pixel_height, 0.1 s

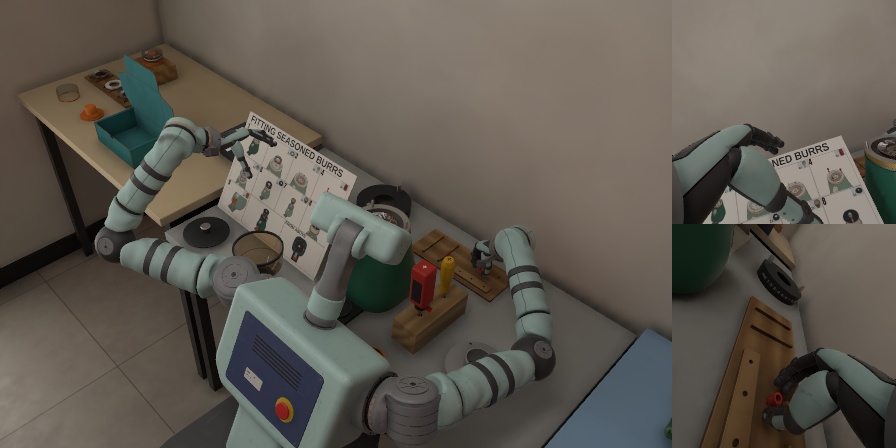R 386 1168 1170, 0 100 0, -25 0 97, 26, tips 13 20 104, 20 58 105, 5 58 105. L -170 862 1225, 62 78 -3, -51 37 -78, 81, tips 13 10 103, 18 -89 104, 3 -89 105. Base. Camera 1193, 1 66 76, 100 -1 0

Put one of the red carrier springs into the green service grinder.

R480268025500500500499t500501500i500499500m500499500 L260158332t500500500 B500500500
